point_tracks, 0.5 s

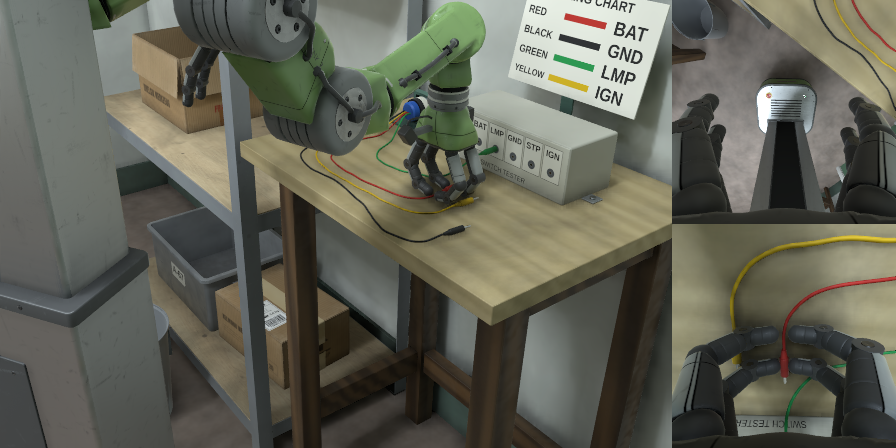R 165 -44 1175, 1 88 48, -63 -37 69, 8, tips 18 -12 130, 18 12 130, -18 12 130, -18 -12 130. L -154 -189 1155, 1 88 48, 92 18 -35, 126, tips 18 74 147, 18 -74 147, -18 -74 147, -18 74 147. Base. Camera 1376, -1 -88 -48
0: (445.5, 122.8, 1.117)
1: (447.4, 198.1, 1.165)
2: (434.6, 192.0, 1.184)
3: (0.018, -0.012, 0.130)
4: (0.018, 0.012, 0.130)
5: (-0.018, 0.012, 0.130)
6: (-0.018, -0.012, 0.130)
10: (228.6, 21.2, 1.097)
11: (277.2, 106.0, 1.129)
12: (194.0, 94.2, 1.180)
13: (0.018, 0.074, 0.147)
14: (0.018, -0.074, 0.147)
15: (-0.018, -0.074, 0.147)
16: (-0.018, 0.074, 0.147)
base: (0.000, 0.000, 0.000)

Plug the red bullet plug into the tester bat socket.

0: (445.3, 123.8, 1.117)
1: (445.5, 198.3, 1.168)
2: (436.2, 193.9, 1.182)
3: (0.018, -0.005, 0.130)
4: (0.018, 0.004, 0.130)
5: (-0.018, 0.012, 0.131)
10: (228.7, 21.2, 1.097)
11: (277.3, 106.0, 1.129)
12: (194.0, 94.2, 1.180)
